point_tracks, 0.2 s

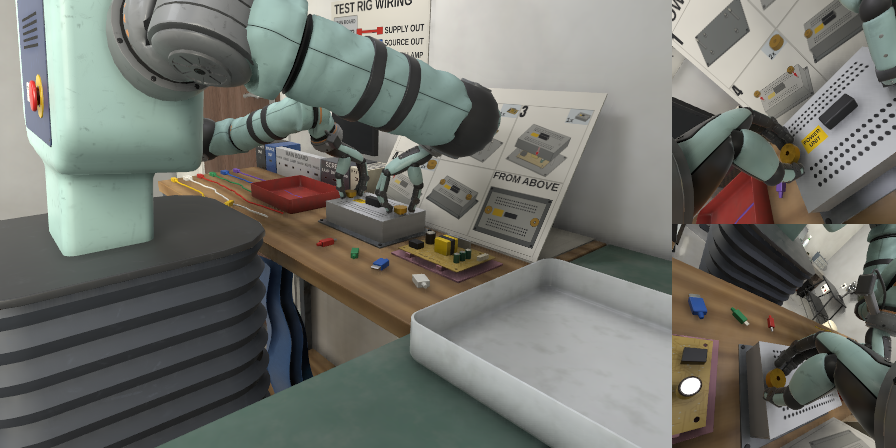R 119 -33 921, 2 95 31, -99 -1 11, 27, tips 12 19 105, 20 59 105, 5 58 105. L 31 -67 1036, 0 95 32, -77 20 -60, 27, tips 12 -19 104, 20 -59 106, 6 -59 105. Base. Camera 1144, -1 -95 -32
0: (400.4, 140.8, 0.884)
1: (412.0, 205.4, 0.919)
2: (386.3, 205.2, 0.924)
3: (0.012, 0.019, 0.105)
4: (0.020, 0.059, 0.105)
5: (0.005, 0.058, 0.105)
10: (350.4, 133.3, 0.997)
11: (341.2, 192.7, 1.021)
12: (358.2, 189.0, 1.050)
13: (0.012, -0.019, 0.104)
14: (0.020, -0.059, 0.106)
15: (0.006, -0.059, 0.105)
base: (0.000, 0.000, 0.000)

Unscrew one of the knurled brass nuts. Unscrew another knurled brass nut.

0: (400.8, 140.5, 0.882)
1: (411.7, 207.2, 0.906)
2: (386.7, 203.1, 0.934)
3: (0.012, 0.016, 0.105)
4: (0.020, 0.061, 0.105)
5: (0.005, 0.061, 0.105)
10: (349.8, 132.6, 0.997)
11: (337.3, 190.9, 1.030)
12: (361.5, 189.6, 1.040)
13: (0.012, -0.018, 0.104)
14: (0.020, -0.061, 0.105)
15: (0.006, -0.062, 0.104)
